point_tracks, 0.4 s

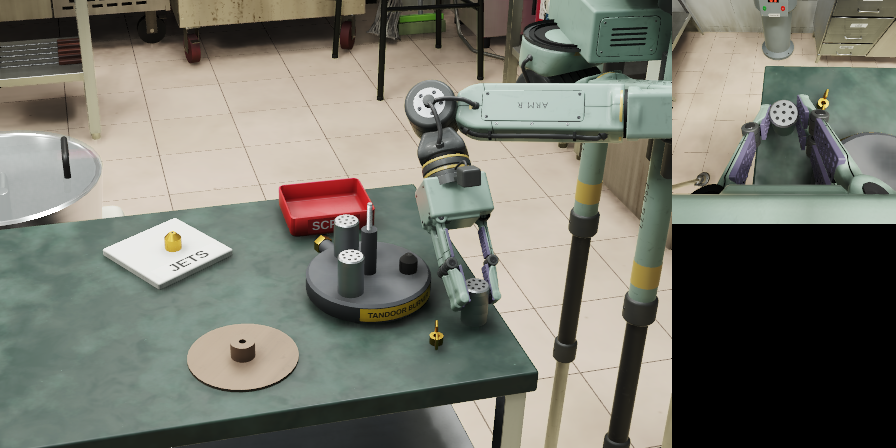R 174 83 1398, 19 94 -30, -97 12 -22, 32. Base. Camera 803, 0 -87 -49
0: (453.1, 199.9, 1.433)
1: (493.5, 286.6, 1.403)
2: (454.7, 292.2, 1.392)
base: (0.000, 0.000, 0.000)

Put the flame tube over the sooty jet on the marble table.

0: (452.9, 201.7, 1.435)
1: (498.5, 287.5, 1.407)
2: (449.0, 294.7, 1.392)
